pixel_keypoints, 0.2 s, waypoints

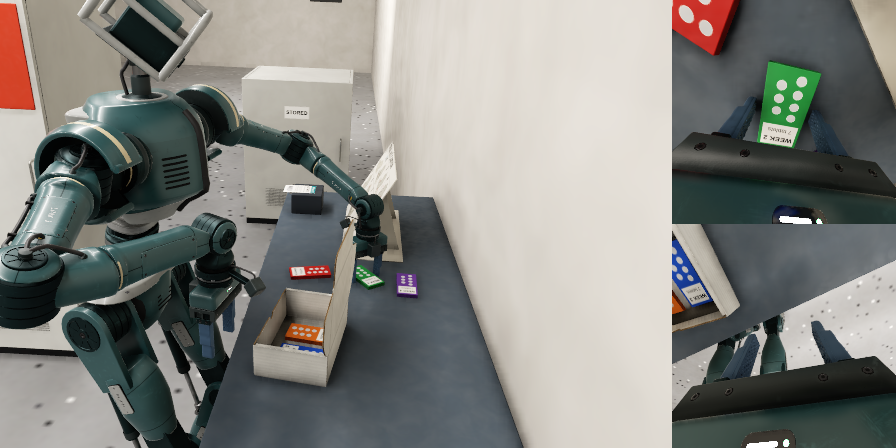R -214 207 976, -4 92 40, -25 38 -89, 72. L 81 145 1523, -4 92 40, 84 -18 50, 72. Base. Camera 753, 4 -92 -40

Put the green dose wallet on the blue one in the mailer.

R380582500 L530517500536571495518578505 B500500500
